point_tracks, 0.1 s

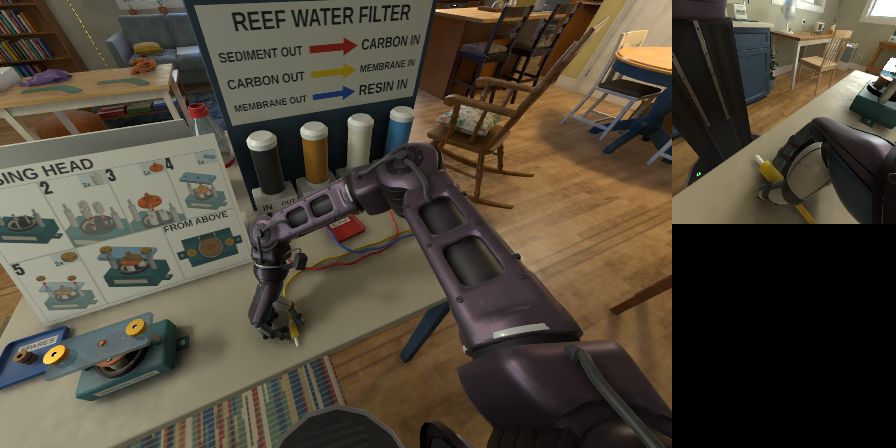R -98 213 473, 46 79 40, -69 60 -40, 20, tips 17 7 105, 17 42 104, 4 37 97, -8 31 50, -17 32 45. Base. Camera 498, 0 -69 -72
0: (248.2, 290.2, 0.424)
1: (292.9, 324.0, 0.481)
2: (277.2, 339.9, 0.465)
3: (0.017, 0.007, 0.105)
4: (0.017, 0.042, 0.104)
5: (0.004, 0.037, 0.097)
6: (-0.008, 0.031, 0.050)
7: (-0.017, 0.032, 0.045)
base: (0.000, 0.000, 0.000)

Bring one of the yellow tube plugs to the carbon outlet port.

0: (248.6, 290.6, 0.425)
1: (293.4, 324.1, 0.482)
2: (277.3, 340.4, 0.466)
3: (0.017, 0.008, 0.105)
4: (0.017, 0.044, 0.104)
5: (0.004, 0.037, 0.098)
